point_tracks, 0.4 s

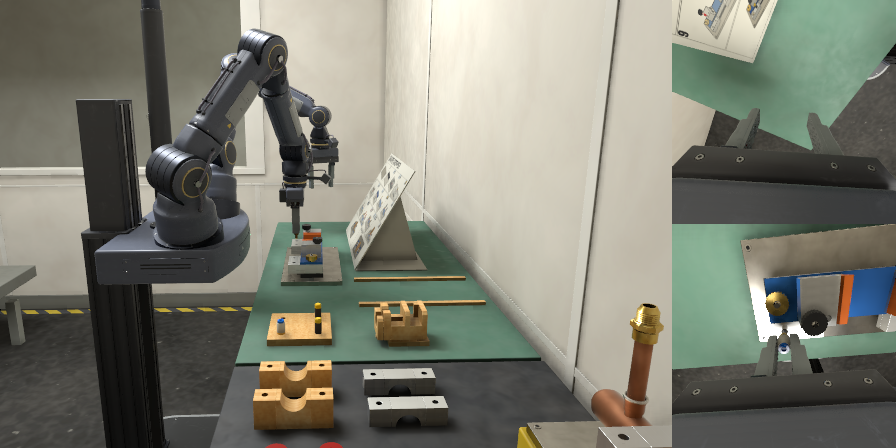R -114 11 1506, 0 97 23, 4 23 -97, 15. L -50 -134 1769, 1 97 23, -91 10 -40, 60. Base. Camera 449, 0 -97 -24
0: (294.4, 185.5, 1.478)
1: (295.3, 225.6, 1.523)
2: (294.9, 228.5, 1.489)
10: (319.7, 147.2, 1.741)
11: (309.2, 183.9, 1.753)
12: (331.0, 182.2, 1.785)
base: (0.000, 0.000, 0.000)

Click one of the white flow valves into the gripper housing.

0: (294.6, 186.4, 1.478)
1: (295.5, 227.1, 1.516)
2: (295.2, 228.8, 1.496)
10: (319.7, 147.2, 1.741)
11: (309.2, 184.0, 1.754)
12: (331.0, 182.3, 1.785)
